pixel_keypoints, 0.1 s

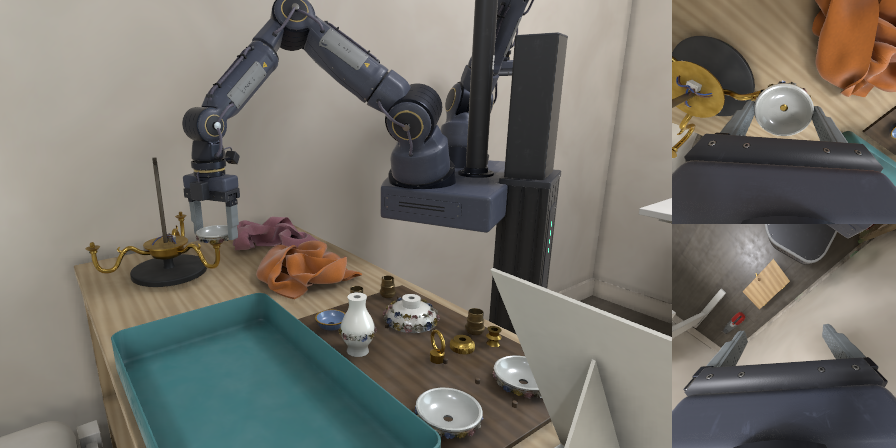R 532 -414 1590, 2 96 29, -100 1 4, 110. L -257 15 1024, 2 96 29, 89 11 -44, 82. Base. Camera 430, -2 -96 -29

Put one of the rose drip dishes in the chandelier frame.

R661256500 L374431502398517504363510500 B500500500
